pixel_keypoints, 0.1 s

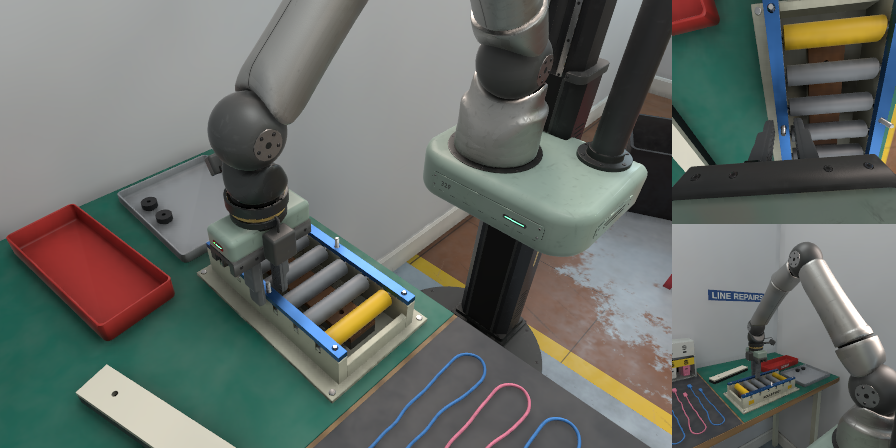R -84 80 646, 1 77 64, 72 -45 53, 24. Base. Camera 539, -1 -77 -64

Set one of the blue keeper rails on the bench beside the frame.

R423482500427599510439587491 B500500500
